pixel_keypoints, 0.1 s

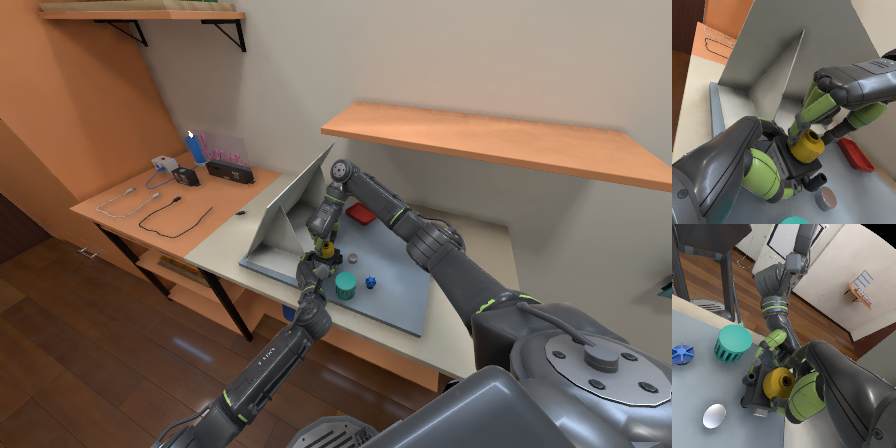R -28 69 672, -1 74 67, -62 53 -59, 23, tips 13 21 124, 16 75 125, 6 45 63, -10 43 55, -22 42 51. L -35 115 692, 50 -20 84, 83 37 -41, 60, tips 15 -11 124, 24 -87 126, 6 -86 125, -10 -43 56, -22 -42 51. Base. Head -25 42. Camera 607, 0 -74 -67

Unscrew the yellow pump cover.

R489487500493529493487538506t506542483i506454480m500499501r500500500l500500500 L463578500496561504479547496t505454486i498526497m499525494r500501500l500500500 B500500500
